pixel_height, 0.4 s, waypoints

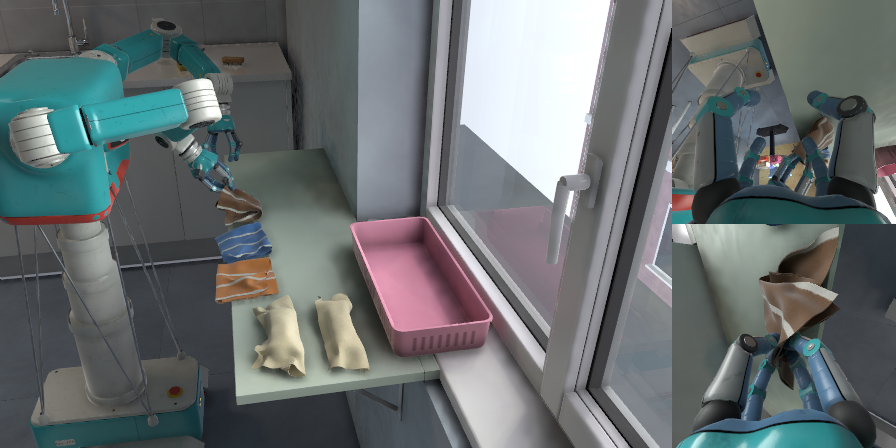R -302 697 1534, 61 78 10, -67 45 60, 6, tips 0 -13 124, 7 0 123, 0 7 123, -12 0 123. L -341 679 1709, 4 94 -35, 77 19 61, 69, tips 0 41 123, 42 0 123, 0 -41 123, -41 0 123. Base. Camera 768, 0 47 88, 100 1 0

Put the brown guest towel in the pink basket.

R251155169500500503494t500529478i465500466m500465466r539500467 L222157089500500500501t500500500i500500500m500500500r500500500 B500500500
